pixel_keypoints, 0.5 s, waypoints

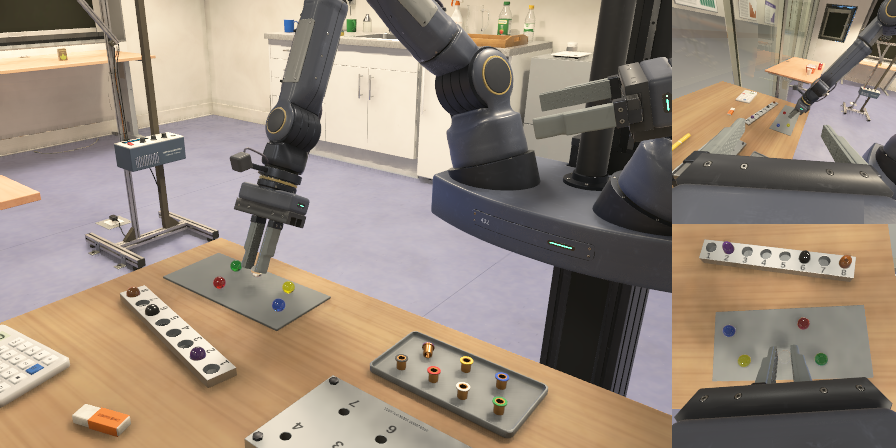R -128 62 936, -27 96 -2, -81 -22 55, 18. L 230 -120 638, -89 13 43, 35 -39 85, 110. Camera 447, 0 -93 -37

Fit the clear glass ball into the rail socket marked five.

R410420452397537451386532438 L837295499714313499709356499
